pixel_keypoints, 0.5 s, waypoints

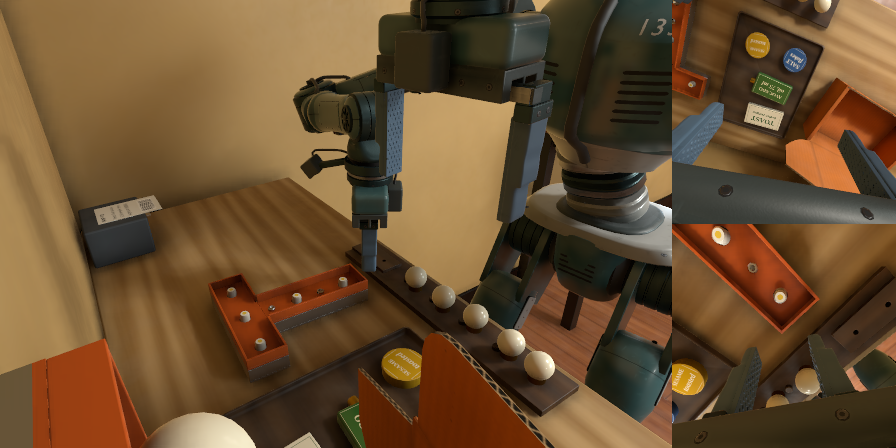R 50 44 681, 2 88 48, 6 -48 88, 46. L 87 -36 362, 4 88 48, 63 35 -69, 110. Base. Camera 452, -4 -88 -48

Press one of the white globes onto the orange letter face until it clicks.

R584430515581556515577522513 L620188500 B500500500
